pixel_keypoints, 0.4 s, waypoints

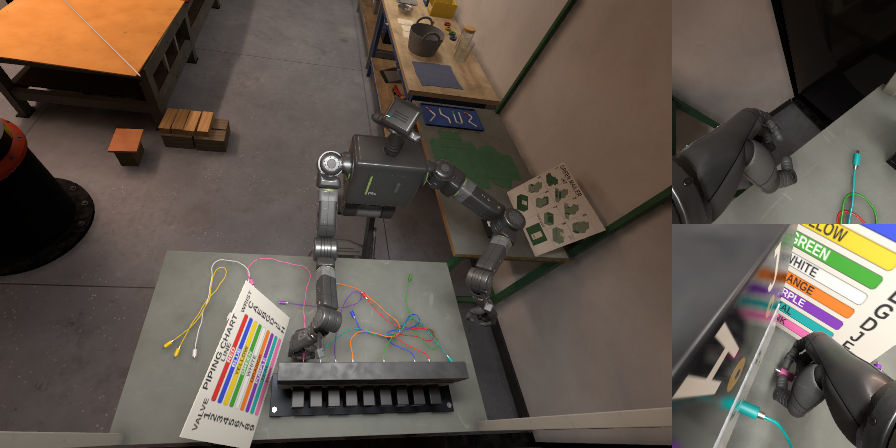R -114 473 1083, 8 81 58, -99 4 9, 2, tips 18 34 106, 19 57 108, 7 45 62, -10 43 56, -22 42 50. L 532 381 1179, -32 75 57, -94 -33 -10, 14, tips 17 -27 106, 17 -68 108, 6 -43 74, -10 -40 66, -22 -39 60. Base. Camera 2057, 15 -56 -81

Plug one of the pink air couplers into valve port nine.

R464661479471692483467692481t500506497i500492495m500500501r500499500l500500500 L656618500633645500641649500t500500500i500500500m500500500r500500500l500500500 B500500500
